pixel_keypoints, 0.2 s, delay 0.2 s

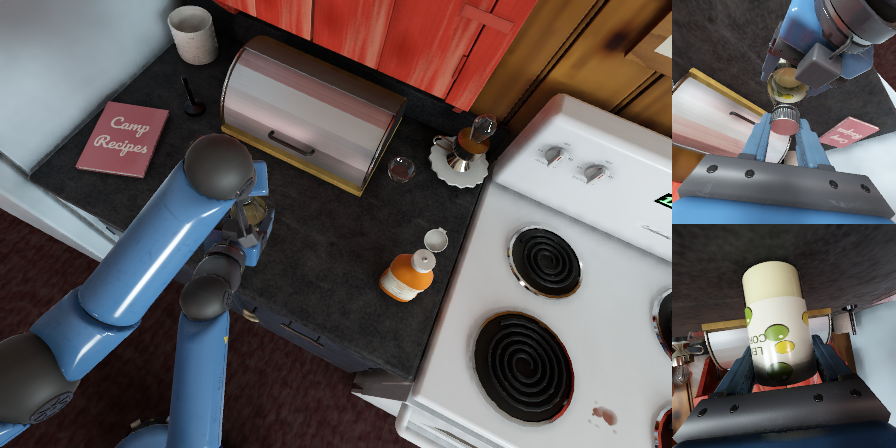R -176 -24 718, 12 -63 77, -98 -21 -2, 73. L -166 -67 621, -15 -1 99, -99 7 -15, 36. Camera 756, 10 -41 -90

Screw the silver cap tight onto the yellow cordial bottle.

R394541500434487500394475500 L375421501404439510412447491
